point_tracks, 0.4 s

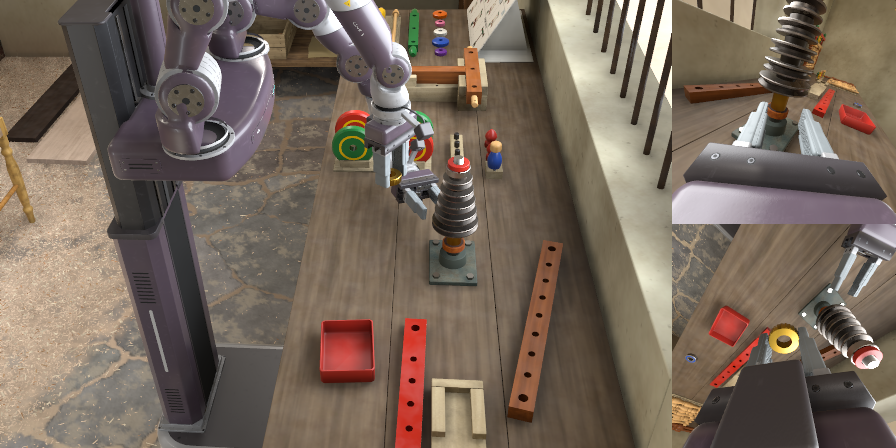R 104 -95 1421, 5 79 61, 67 -48 57, 40. L 212 -32 1629, 35 56 -75, -94 19 -30, 45. Base. Camera 1869, -5 -79 -61
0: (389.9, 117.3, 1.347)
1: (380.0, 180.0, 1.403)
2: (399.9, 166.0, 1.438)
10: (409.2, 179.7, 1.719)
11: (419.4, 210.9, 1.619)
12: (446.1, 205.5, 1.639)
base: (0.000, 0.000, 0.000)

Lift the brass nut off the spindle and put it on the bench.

0: (380.2, 164.9, 1.401)
1: (376.3, 218.0, 1.470)
2: (385.1, 214.4, 1.478)
10: (409.5, 180.1, 1.720)
11: (419.8, 211.2, 1.620)
12: (446.5, 205.9, 1.640)
